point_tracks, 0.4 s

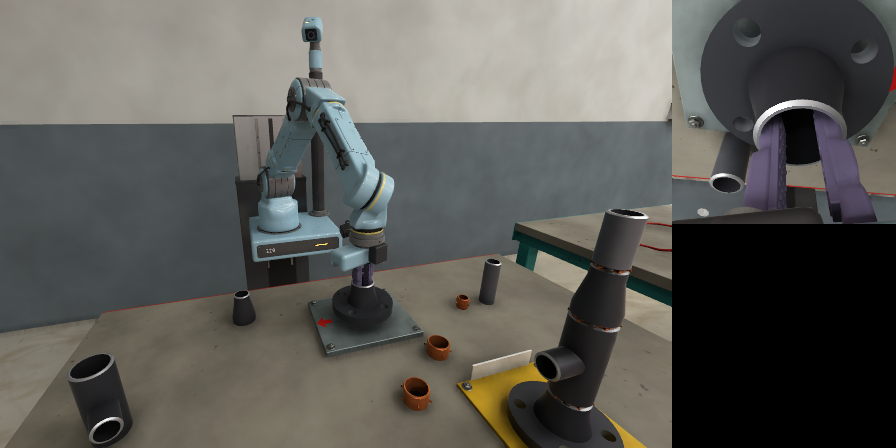R 62 120 628, 1 95 32, -79 20 -58, 17. Base. Camera 406, 0 -95 -32
0: (366.0, 226.2, 0.590)
1: (371.1, 278.0, 0.639)
2: (358.0, 283.6, 0.617)
base: (0.000, 0.000, 0.000)

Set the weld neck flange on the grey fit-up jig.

0: (365.9, 228.3, 0.592)
1: (372.7, 279.1, 0.644)
2: (355.8, 286.3, 0.616)
